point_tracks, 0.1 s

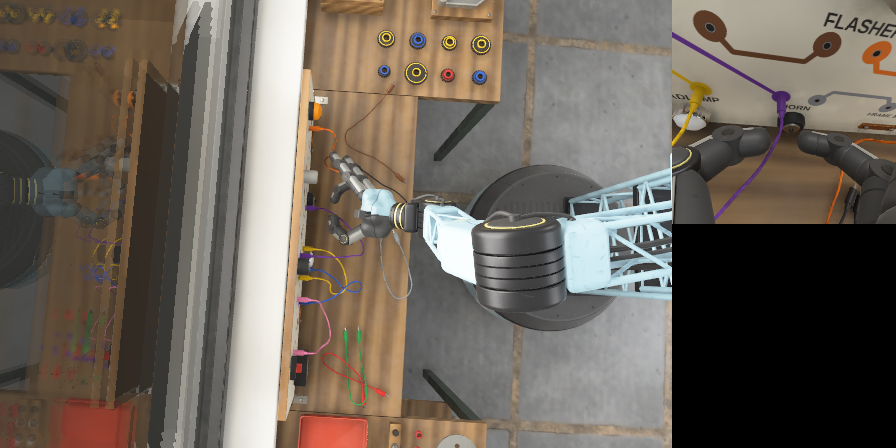R -10 -37 1369, -82 -10 56, 10 -99 -3, 24, tips 0 -25 158, 30 125 157, 0 23 160, -30 123 159. Base. Camera 1467, 1 -9 -100
0: (373.4, 212.2, 1.302)
1: (330.0, 216.8, 1.369)
2: (331.8, 198.7, 1.368)
3: (0.000, -0.025, 0.158)
4: (0.030, 0.125, 0.157)
5: (0.000, 0.023, 0.160)
6: (-0.030, 0.123, 0.159)
base: (0.000, 0.000, 0.000)

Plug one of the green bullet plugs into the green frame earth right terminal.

0: (378.9, 212.7, 1.293)
1: (334.9, 217.2, 1.360)
2: (336.7, 199.1, 1.359)
4: (0.030, 0.124, 0.157)
6: (-0.030, 0.125, 0.156)
